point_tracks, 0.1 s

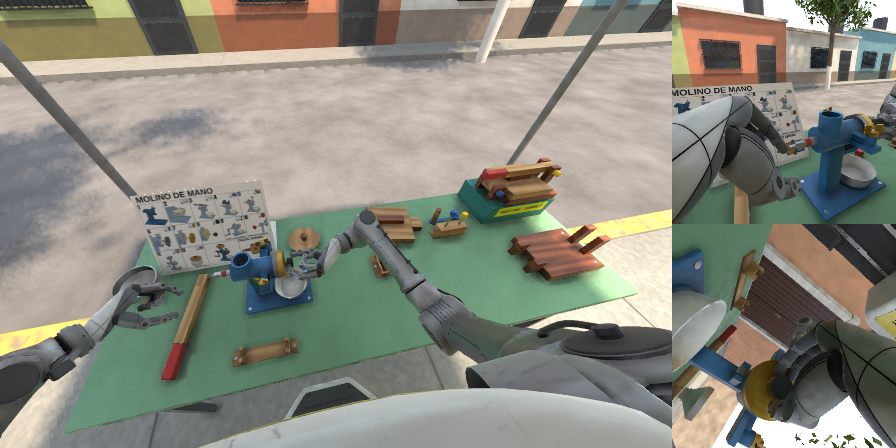R -131 116 682, -100 -4 4, -6 75 -65, 30, tips 15 27 134, 26 74 135, 7 74 135, -11 44 71. L -400 196 555, 62 25 74, 6 93 -36, 20, tips 14 -25 134, 17 -76 135, 7 -47 80, -10 -43 71. Base. Head -12 49. Camera 759, 0 -66 -75
0: (331.3, 263.0, 0.678)
1: (293.5, 254.1, 0.698)
2: (290.5, 268.3, 0.666)
3: (0.015, 0.027, 0.134)
4: (0.026, 0.074, 0.135)
5: (0.007, 0.074, 0.135)
6: (-0.011, 0.044, 0.071)
10: (106.3, 303.3, 0.466)
11: (171.7, 311.0, 0.547)
12: (174.9, 294.0, 0.562)
13: (0.014, -0.025, 0.134)
14: (0.017, -0.076, 0.135)
15: (0.007, -0.047, 0.080)
16: (-0.010, -0.043, 0.071)
base: (0.000, 0.000, 0.000)
head: (-0.201, 0.852)

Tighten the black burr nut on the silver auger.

0: (331.4, 263.0, 0.678)
1: (293.0, 256.4, 0.693)
2: (291.0, 265.7, 0.671)
3: (0.015, 0.032, 0.133)
4: (0.026, 0.070, 0.135)
5: (0.007, 0.070, 0.135)
10: (106.4, 303.3, 0.466)
11: (171.6, 311.0, 0.548)
12: (174.9, 293.9, 0.562)
14: (0.016, -0.075, 0.135)
16: (-0.011, -0.043, 0.071)
head: (-0.200, 0.853)
